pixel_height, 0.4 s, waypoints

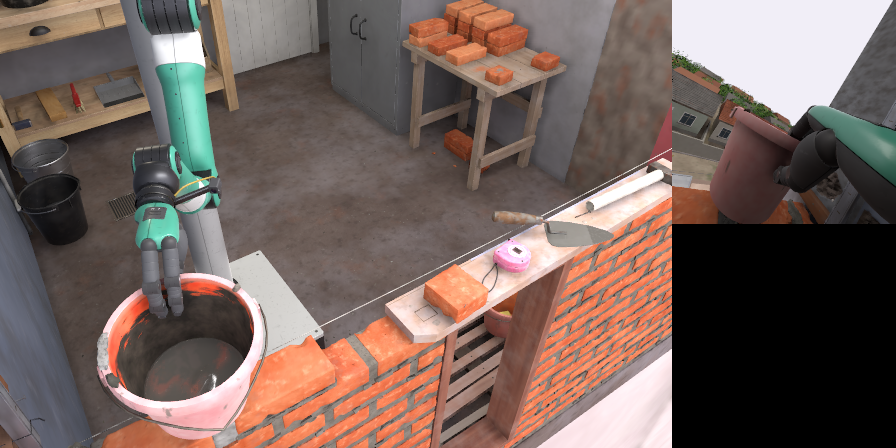R -279 662 590, 11 76 -64, 10 -65 -76, 12, tips 21 37 155, 30 69 154, 5 69 155. Camera 910, -2 65 76, 100 3 0

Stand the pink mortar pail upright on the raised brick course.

R125327243496501499488t509535487i499491497m500495497
